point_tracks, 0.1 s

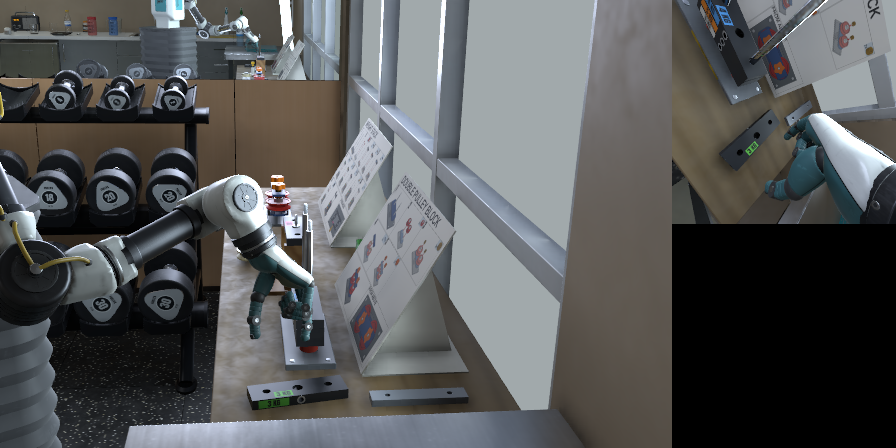R -87 170 1246, -8 99 -7, 87 10 48, 48, tips 15 4 124, 15 90 126, 6 44 74, -10 40 66, -21 39 59. Base. Camera 661, 2 -95 -30
0: (286.5, 254.9, 1.254)
1: (260.5, 329.9, 1.230)
2: (299.3, 331.5, 1.262)
3: (0.015, 0.004, 0.124)
4: (0.015, 0.090, 0.126)
5: (0.006, 0.044, 0.074)
6: (-0.010, 0.040, 0.066)
7: (-0.021, 0.039, 0.059)
base: (0.000, 0.000, 0.000)

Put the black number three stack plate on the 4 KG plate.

0: (288.3, 256.0, 1.260)
1: (265.8, 331.4, 1.228)
2: (300.5, 331.9, 1.271)
7: (-0.021, 0.039, 0.060)
base: (0.000, 0.000, -0.001)
